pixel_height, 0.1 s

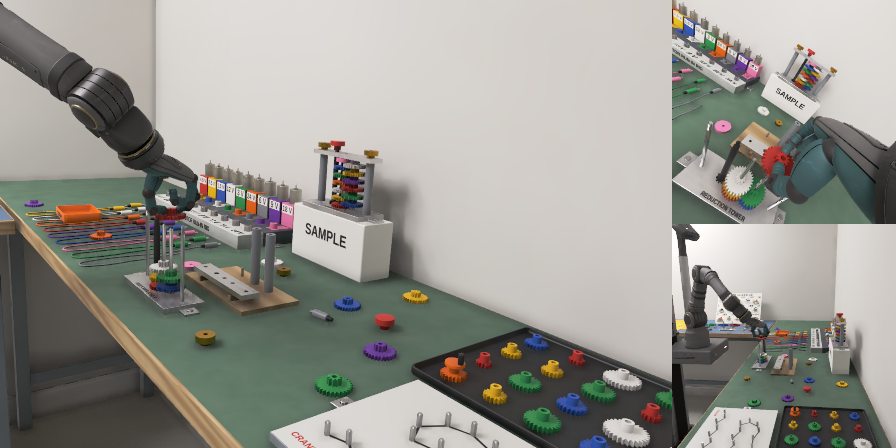R -242 197 876, -10 97 24, 82 -5 57, 6, tips 15 25 90, 15 51 92, 6 37 56. Base. Camera 333, 1 22 98, 100 -7 0

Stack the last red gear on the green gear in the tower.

R171220127499502500497t500501499i500497499m500500500
